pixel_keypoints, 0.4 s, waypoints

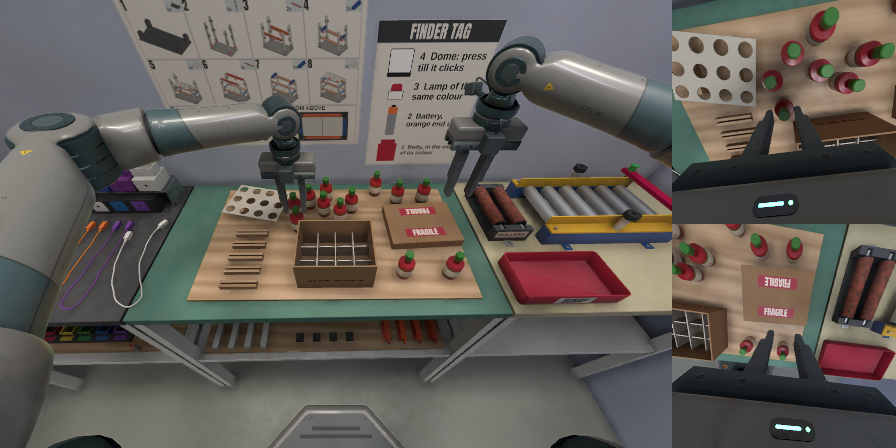R 288 -80 605, 0 67 74, 100 0 0, 38. L -115 -47 725, 0 67 75, 100 0 1, 38. Base. Head 0 48. Camera 608, 0 -67 -74

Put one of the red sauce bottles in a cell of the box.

R642379500609448500633448500 L453422500465474500452474500 B500500500
